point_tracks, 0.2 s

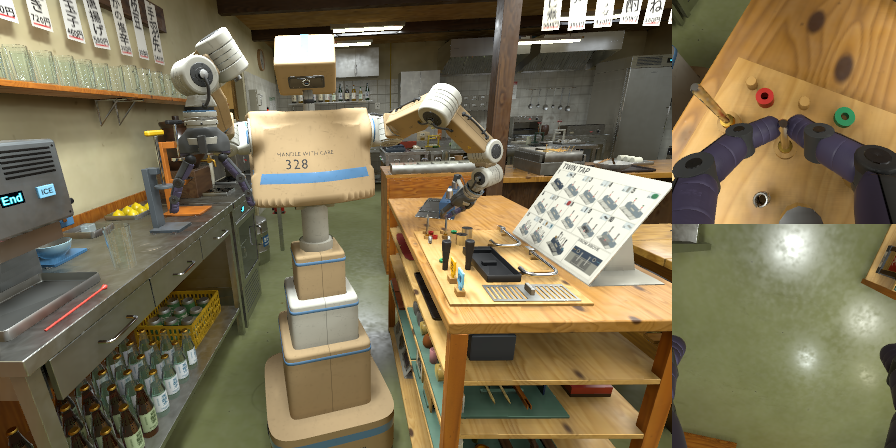R -247 -43 689, 4 95 30, 97 -11 21, 126, tips 0 -74 146, 0 74 147. L 397 -29 1215, -23 49 84, 93 -15 34, 2, tips 0 9 146, 0 -9 146. Base. Camera 1296, -4 -95 -30
0: (203.4, 141.0, 0.652)
1: (173.7, 205.4, 0.673)
2: (249.6, 198.7, 0.704)
3: (0.000, -0.074, 0.146)
4: (0.000, 0.074, 0.147)
10: (464.9, 196.0, 1.114)
11: (448.9, 214.3, 1.218)
12: (443.9, 215.2, 1.211)
13: (0.000, 0.009, 0.146)
14: (0.000, -0.009, 0.146)
base: (0.000, 0.000, 0.000)

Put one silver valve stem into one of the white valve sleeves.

0: (203.4, 141.0, 0.652)
1: (173.8, 205.4, 0.673)
2: (249.7, 198.6, 0.704)
10: (465.2, 192.9, 1.110)
11: (448.9, 211.6, 1.215)
12: (444.3, 212.4, 1.208)
13: (0.000, -0.003, 0.140)
14: (0.000, 0.009, 0.136)
